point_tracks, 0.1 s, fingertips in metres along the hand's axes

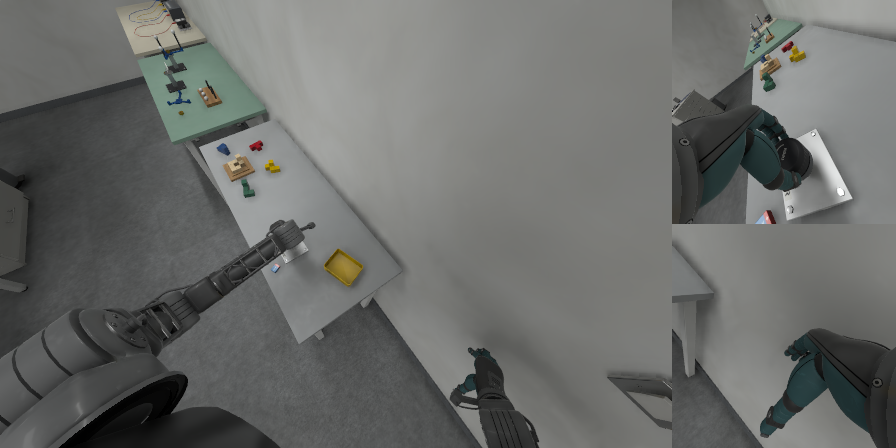R 366 413 630, -1 52 86, 60 -68 42, 96, tips 15 -12 123, 21 106 124, 4 106 125, -13 107 122. L -197 57 900, 0 52 85, 64 65 -40, 51, tips 17 -14 125, 24 -80 125, 6 -79 126, -10 -43 56. Base. Head 37 59. Camera 875, 0 -52 -86
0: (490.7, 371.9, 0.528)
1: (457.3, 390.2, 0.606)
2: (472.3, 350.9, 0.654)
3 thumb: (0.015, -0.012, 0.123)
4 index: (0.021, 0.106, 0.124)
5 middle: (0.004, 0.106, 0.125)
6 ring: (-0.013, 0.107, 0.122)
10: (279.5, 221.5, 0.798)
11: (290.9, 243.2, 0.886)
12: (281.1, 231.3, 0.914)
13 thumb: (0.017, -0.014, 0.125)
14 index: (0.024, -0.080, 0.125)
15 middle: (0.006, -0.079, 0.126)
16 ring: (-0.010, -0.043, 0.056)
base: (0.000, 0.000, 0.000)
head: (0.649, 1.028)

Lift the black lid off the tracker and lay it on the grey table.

0: (490.7, 371.6, 0.528)
1: (457.3, 389.8, 0.606)
2: (472.2, 350.6, 0.655)
10: (280.0, 220.6, 0.795)
11: (292.4, 238.9, 0.892)
12: (280.1, 234.2, 0.903)
13 thumb: (0.019, -0.033, 0.122)
14 index: (0.023, -0.069, 0.124)
15 middle: (0.006, -0.068, 0.123)
